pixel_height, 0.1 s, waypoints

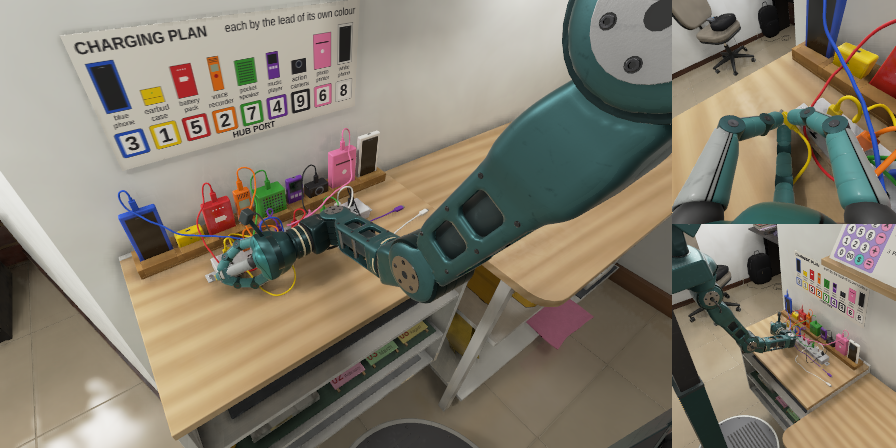R -213 547 458, -87 49 -4, 27 55 79, 8, tips 0 -10 149, 12 7 151, -12 7 152. Base. Camera 592, 1 67 74, 100 -1 0

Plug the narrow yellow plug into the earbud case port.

R223273044499500499492t500500500i492496496m507495496 B500500500
